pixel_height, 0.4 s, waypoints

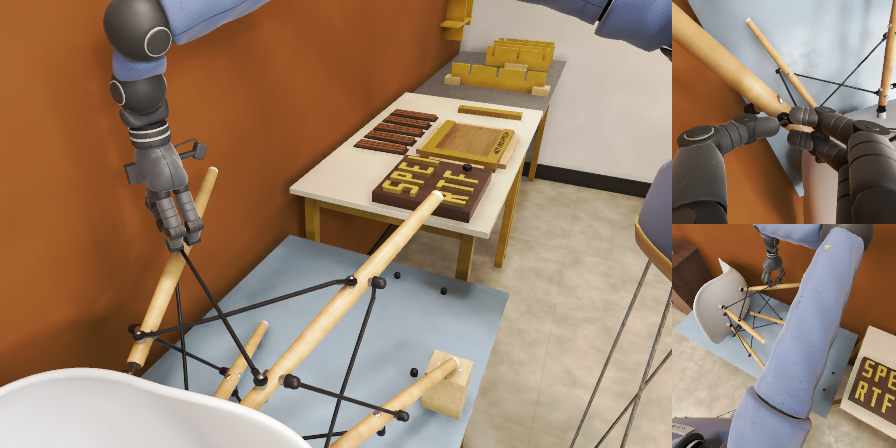R -275 490 762, 6 100 -3, 61 -6 -79, 9, tips 0 -16 158, 15 15 160, -15 15 160. Base. Camera 889, 0 51 86, 100 0 0

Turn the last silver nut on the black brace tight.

R176238399499405498499t500500500i500500500m500500500 B500500500
